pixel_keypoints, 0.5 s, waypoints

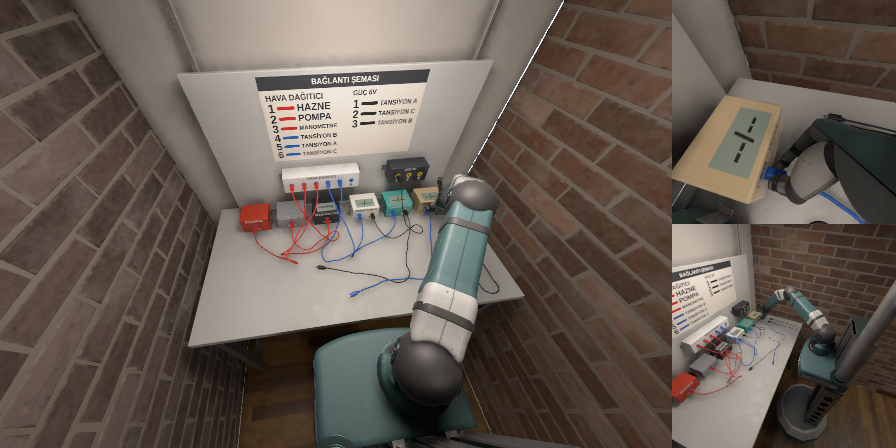R 434 -66 1056, -42 9 90, 88 29 37, 3, tips 14 31 124, 16 53 126, 6 45 63. Base. Head -7 50. Camera 811, 0 -64 -77

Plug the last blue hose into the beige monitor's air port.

R613472500588477497593480502t500496500i499505500m500500500 B500500499 E499503
